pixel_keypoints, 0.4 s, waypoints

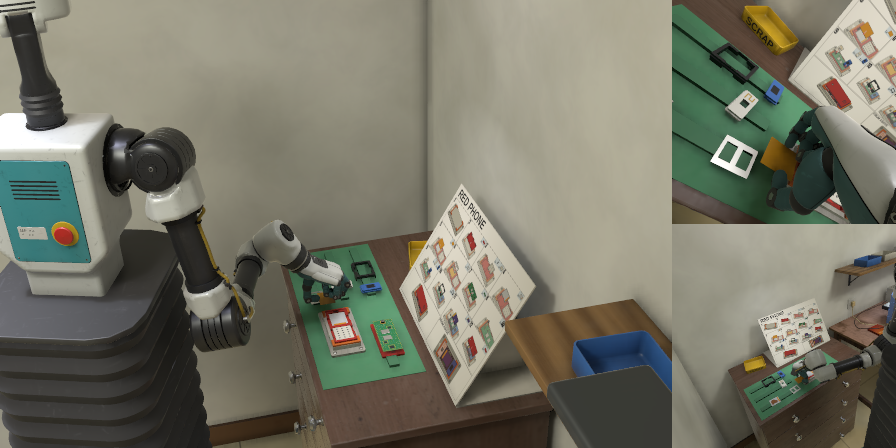R -20 178 2000, 7 86 51, 98 -16 15, 18, tips 16 23 106, 17 68 108, 6 44 68, -10 41 61, -21 40 55. Base. Camera 1196, -5 -86 -51

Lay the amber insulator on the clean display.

R498572472495640473509637473t500501499i501498499m500500500r500500500l500500500 B500500500
